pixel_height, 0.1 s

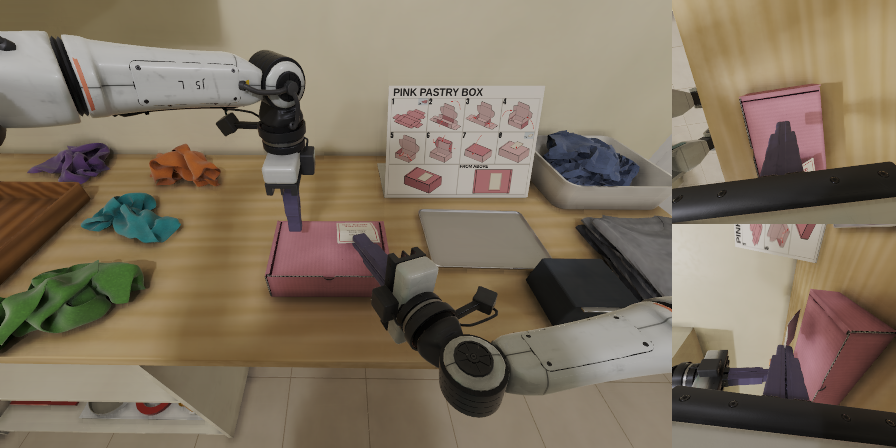R 45 362 336, -37 20 91, 1 98 -21, 0. L -79 370 391, 0 100 0, 1 0 100, 0. Base. Camera 505, 0 69 73, 100 0 0

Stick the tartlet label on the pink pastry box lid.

R342240143500503500501 L294223135500500500500 B500500500
